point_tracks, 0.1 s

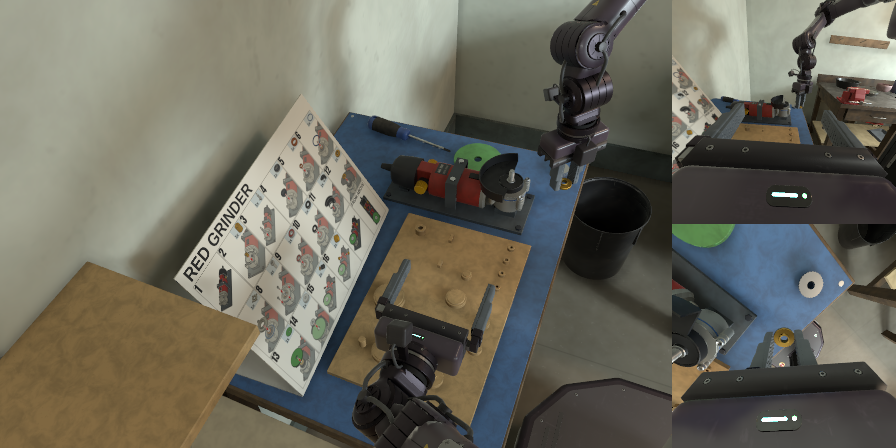R 435 -84 1133, 12 65 75, 92 -35 15, 28. L 151 80 821, 43 -71 55, 89 26 -37, 110. Base. Camera 898, -12 -65 -75
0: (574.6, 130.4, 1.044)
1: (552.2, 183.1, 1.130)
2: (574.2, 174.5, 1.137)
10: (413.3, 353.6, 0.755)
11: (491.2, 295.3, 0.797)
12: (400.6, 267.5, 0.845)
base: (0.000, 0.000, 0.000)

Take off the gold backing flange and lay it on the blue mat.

0: (574.5, 142.1, 1.065)
1: (558.3, 190.2, 1.154)
2: (567.5, 187.0, 1.156)
10: (412.8, 353.8, 0.755)
11: (490.8, 295.5, 0.797)
12: (400.2, 267.7, 0.845)
